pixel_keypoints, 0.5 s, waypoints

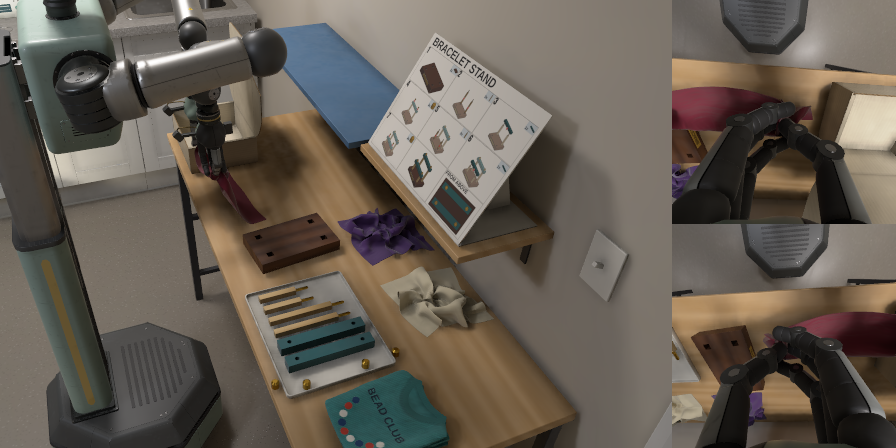R -327 -149 1682, -1 80 60, -40 -56 73, 0, tips 0 -6 144, 23 -3 143, 0 10 148, -23 -6 143. L -388 -240 1796, -3 79 62, -38 -58 72, 0, tips 0 3 144, 23 3 143, 0 -14 149, -23 4 143. Base. Camera 1113, 3 -79 -61

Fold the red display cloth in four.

R374352496t500515492i500500500m500486494r500500500 L362314496t500487493i500500500m500517494r500501500 B500500500
